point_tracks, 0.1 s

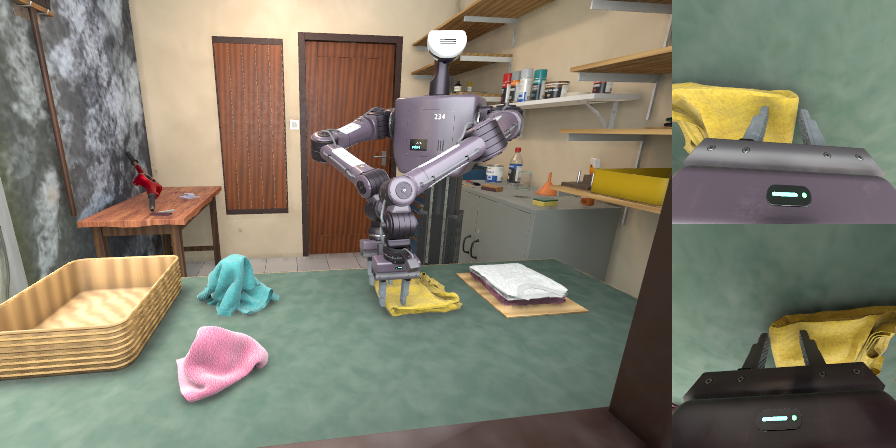R 130 164 993, 3 100 7, 99 -4 14, 44. L 146 196 878, -2 94 35, -99 3 -13, 44. Base. Camera 453, 0 -96 -27
0: (379.0, 238.4, 0.985)
1: (369.2, 280.2, 0.989)
2: (390.6, 278.8, 0.998)
10: (395.4, 257.1, 0.836)
11: (379.7, 300.1, 0.874)
12: (403.7, 298.5, 0.882)
base: (0.000, 0.000, 0.000)

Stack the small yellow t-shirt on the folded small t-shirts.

0: (379.1, 238.4, 0.986)
1: (369.7, 280.2, 0.989)
2: (390.1, 278.9, 0.998)
10: (395.4, 257.0, 0.836)
11: (379.7, 300.1, 0.874)
12: (403.7, 298.5, 0.882)
